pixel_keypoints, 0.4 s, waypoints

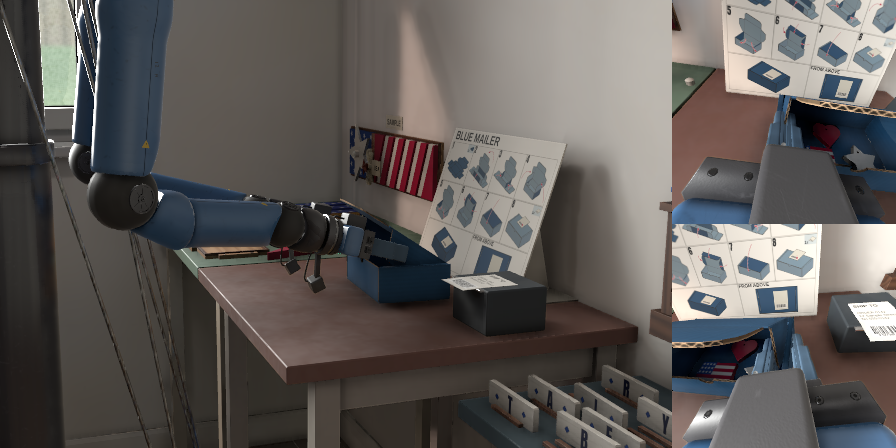R 107 50 1572, 88 22 42, 42 7 -91, 23. L 52 23 1767, 94 18 29, 26 19 -95, 2. Base. Camera 427, 0 -98 -18

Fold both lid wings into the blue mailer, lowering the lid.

R499504469547540474559539479 L470499501526516505523514502 B500500500
